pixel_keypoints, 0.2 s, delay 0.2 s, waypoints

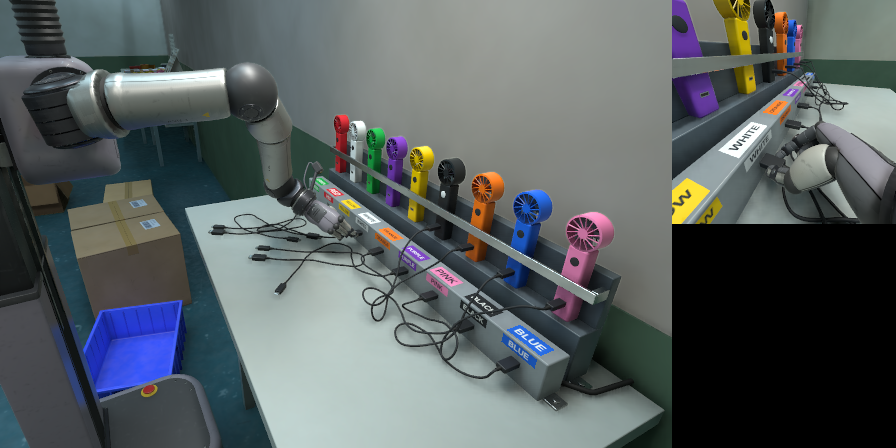R 37 18 958, 67 47 58, 43 40 -81, 4, tips 13 28 104, 13 52 105, 6 38 52, -8 37 47. Base. Camera 1269, 1 -90 -43

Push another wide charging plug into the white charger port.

R481472503515508500519512506t506527487i506472486m500500500r500500500 B500501500
